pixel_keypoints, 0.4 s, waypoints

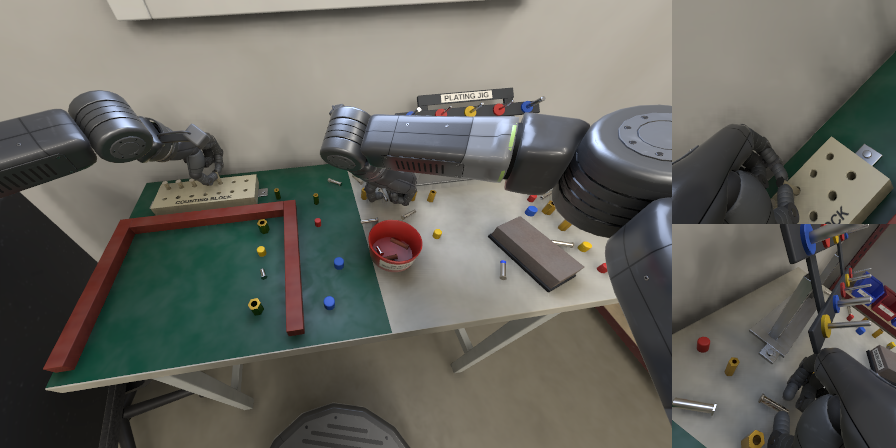R 108 -56 571, -2 53 85, 96 -24 17, 5, tips 17 33 107, 18 61 108, 7 44 74, -10 40 66, -21 39 59. L -260 -104 569, 8 57 82, -12 82 -56, 0, tips 18 -36 106, 19 -54 108, 7 -45 63, -10 -43 56, -22 -42 51. Base. Camera 406, -2 -64 -76

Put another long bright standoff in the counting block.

R559407517544466514551464512t500504500i501492501m500500500r500500500l500501499 L355368522381442516386429522t500501500i500499500m500500500r500500500l500500500 B500500500
